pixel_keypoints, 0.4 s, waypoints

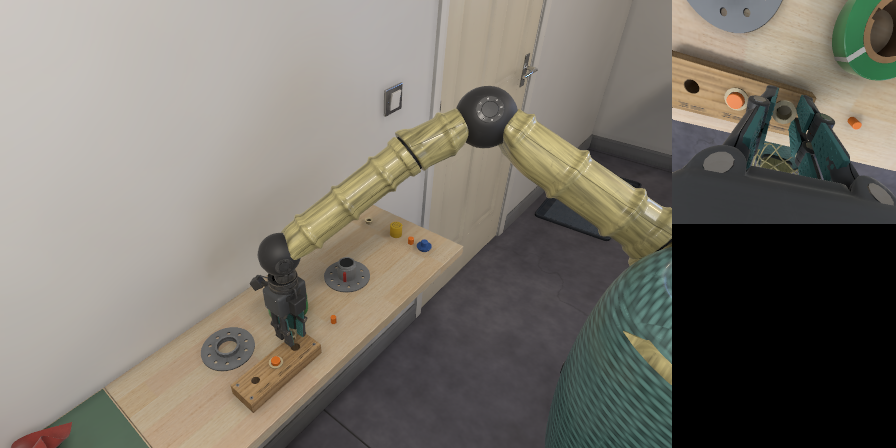R -105 246 1091, 4 80 60, 68 -46 57, 26. Camera 919, -4 -80 -60

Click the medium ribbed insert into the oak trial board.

R450606499453665505459657492
